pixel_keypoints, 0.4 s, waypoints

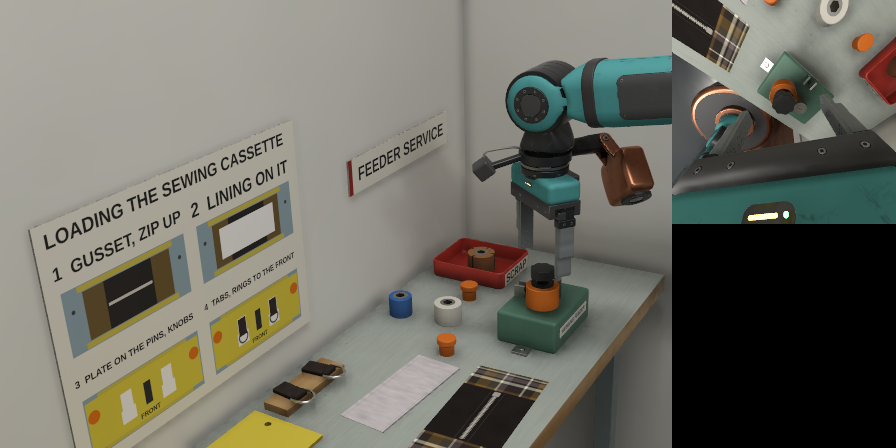R 291 41 1262, 7 93 37, -28 -34 90, 95. Camera 661, -7 -93 -37

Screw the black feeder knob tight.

R707350480730500475684455487
